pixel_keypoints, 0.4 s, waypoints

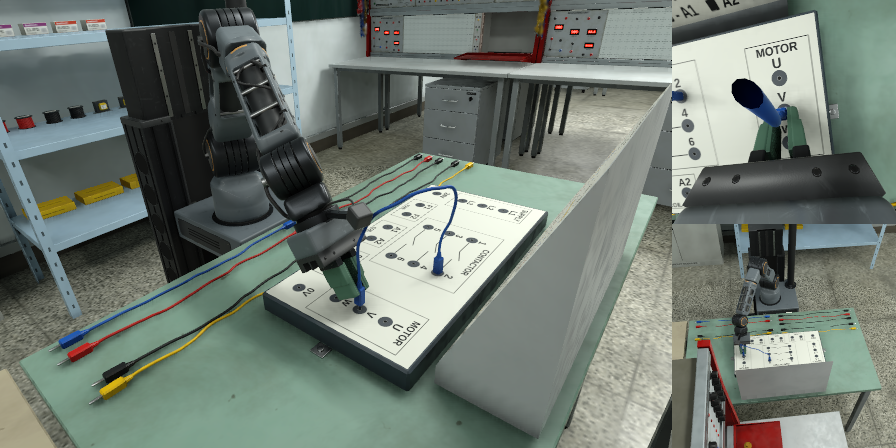R 22 90 609, 44 89 8, -65 38 -66, 12. Base. Camera 431, -5 -89 -46

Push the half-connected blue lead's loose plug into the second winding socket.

R479506521519609514510620528 B500500500
